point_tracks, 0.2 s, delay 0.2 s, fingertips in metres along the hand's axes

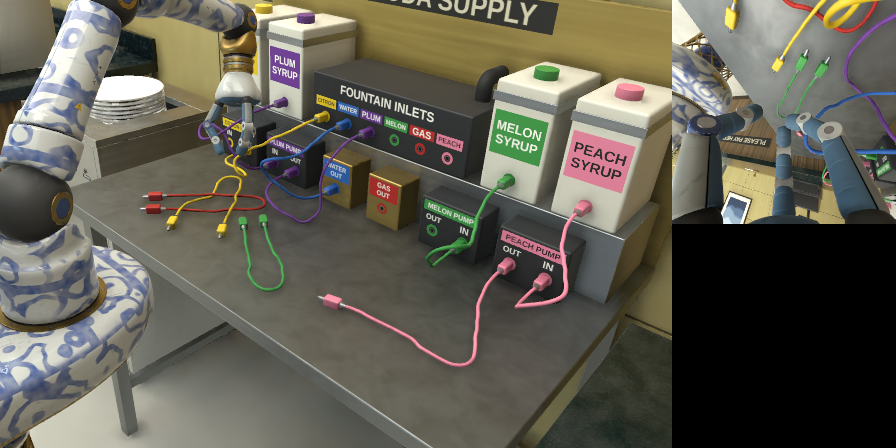R -197 -153 1218, -1 100 2, 100 0 7, 21, tips 0 -36 146, 8 5 146, -9 5 146. Base. Camera 648, 4 -87 -49
0: (237.5, 87.4, 1.216)
1: (227.0, 147.1, 1.217)
2: (247.6, 147.3, 1.220)
3 thumb: (0.000, -0.036, 0.146)
4 index: (0.008, 0.005, 0.146)
5 middle: (-0.009, 0.005, 0.146)
base: (0.000, 0.000, 0.000)

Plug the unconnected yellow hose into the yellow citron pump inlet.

0: (229.7, 132.6, 1.228)
1: (218.6, 191.5, 1.226)
2: (238.6, 191.7, 1.225)
4 index: (0.008, 0.005, 0.147)
5 middle: (-0.008, 0.005, 0.146)
